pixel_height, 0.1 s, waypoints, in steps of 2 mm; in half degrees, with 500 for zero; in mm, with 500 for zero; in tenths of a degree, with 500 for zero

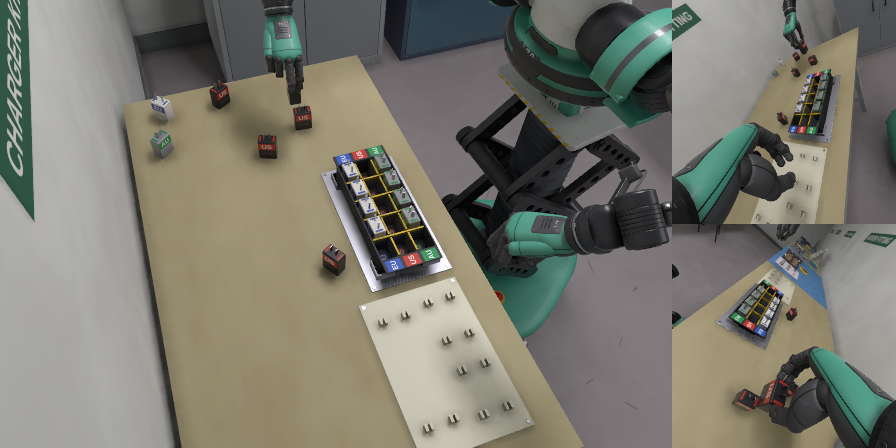R -92 805 986, -1 100 1, 18 1 -98, 36, tips 14 20 125, 23 71 126, 6 72 125, -10 42 56, -22 41 51. L 285 746 484, -4 100 2, 88 5 -47, 13, tips 15 -33 124, 24 -61 126, 6 -61 125, -10 -41 66, -22 -39 60. Base. Camera 1751, 0 80 59, 100 0 0

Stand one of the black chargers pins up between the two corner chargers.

R316094477500506499485t500512498i500495499m500493498r500502499l500501499 L515257502500500500501m500500500r500500500l500500500
